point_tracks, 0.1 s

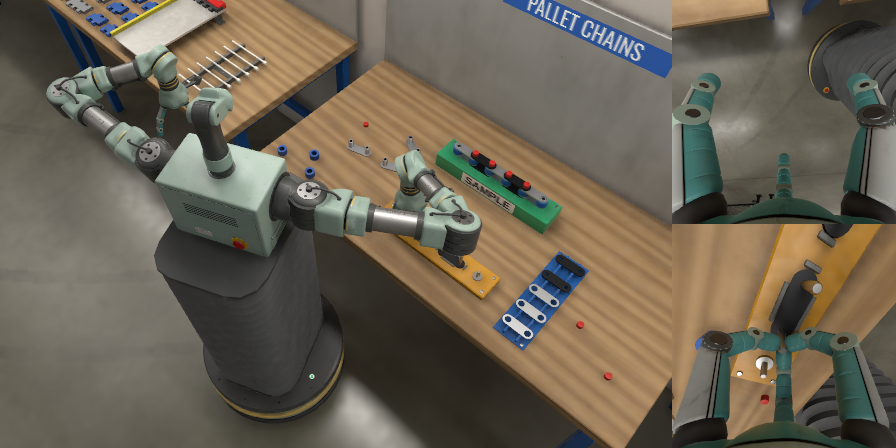R 227 -5 1711, 10 64 76, -75 55 -36, 4, tips 0 -13 132, 9 5 133, -7 4 133. L -494 -333 1803, 4 56 83, 93 27 -23, 142, tips 0 82 147, 71 -41 147, -71 -41 147. Base. Camera 2294, -4 -56 -83
0: (409.6, 194.9, 1.620)
1: (412.2, 219.3, 1.716)
2: (406.6, 223.7, 1.707)
3: (0.000, -0.013, 0.132)
4: (0.009, 0.005, 0.133)
5: (-0.007, 0.004, 0.133)
10: (171.2, 91.3, 1.704)
11: (203.8, 125.4, 1.784)
12: (160.0, 113.7, 1.821)
13: (0.000, 0.082, 0.147)
14: (0.071, -0.041, 0.147)
15: (-0.071, -0.041, 0.147)
base: (0.000, 0.000, 0.000)

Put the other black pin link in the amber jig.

0: (409.6, 194.8, 1.620)
1: (411.8, 219.6, 1.716)
2: (407.0, 223.3, 1.708)
3: (0.000, -0.014, 0.132)
4: (0.010, 0.005, 0.133)
5: (-0.008, 0.004, 0.132)
10: (171.3, 91.3, 1.704)
11: (203.9, 125.4, 1.784)
12: (160.0, 113.7, 1.821)
